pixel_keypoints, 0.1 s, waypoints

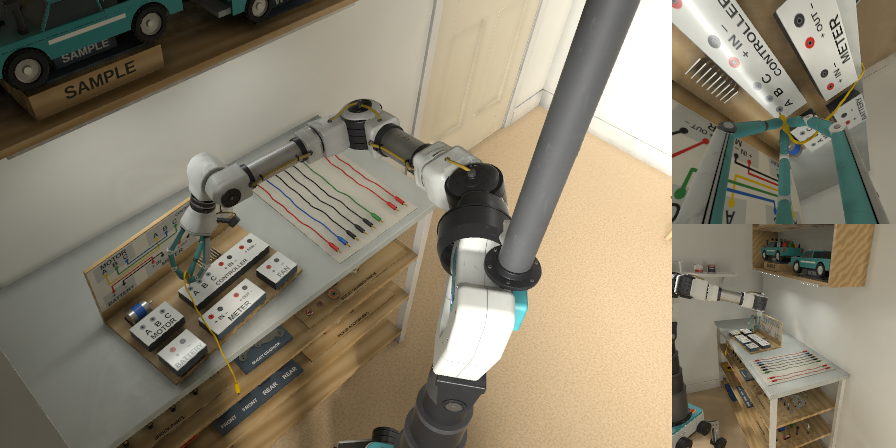R -361 126 1514, -28 82 51, -23 46 -86, 7, tips 0 -8 199, 9 6 199, -8 6 199. Base. Camera 2107, 4 -68 -73

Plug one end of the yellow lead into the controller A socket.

R362516508356574502352580506t501509497i479492491m516492493 B500499500
